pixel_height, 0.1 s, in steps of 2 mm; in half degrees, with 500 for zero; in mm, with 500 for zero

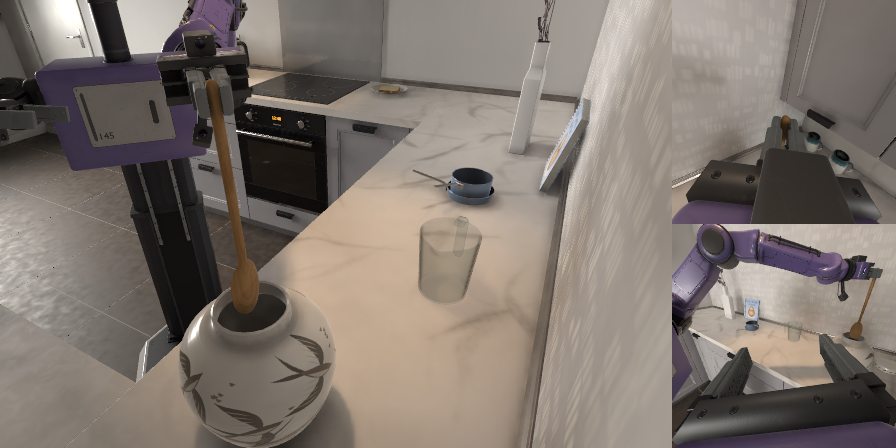R -518 220 723, 99 7 8, 9 -21 -97, 94. L -121 110 408, 34 3 -94, -94 0 -34, 11. Camera 1509, -1 53 85, 100 2 0

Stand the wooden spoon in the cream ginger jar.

R044116645 L226163670508500504489
